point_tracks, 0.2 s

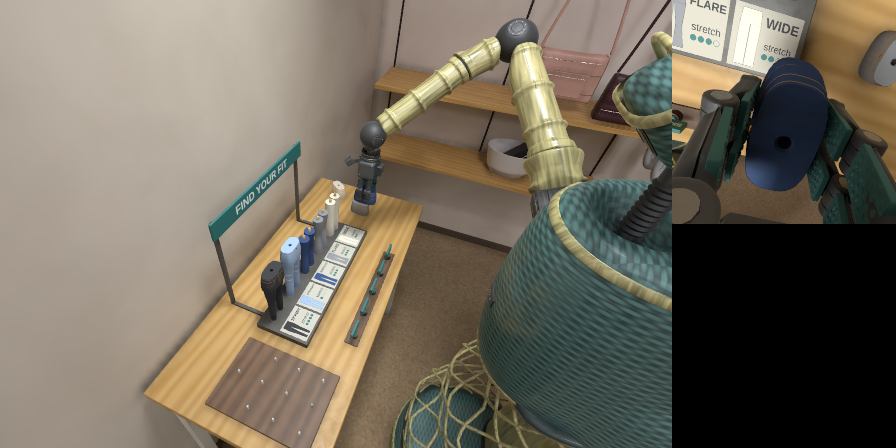R 110 -115 1253, -4 74 67, 41 -60 68, 45. Camera 963, 4 -74 -67
0: (368.4, 163.6, 1.172)
1: (361.8, 196.5, 1.231)
2: (368.0, 186.9, 1.276)

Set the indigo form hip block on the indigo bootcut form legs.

0: (359.5, 165.2, 1.140)
1: (356.0, 197.7, 1.204)
2: (356.9, 190.1, 1.237)
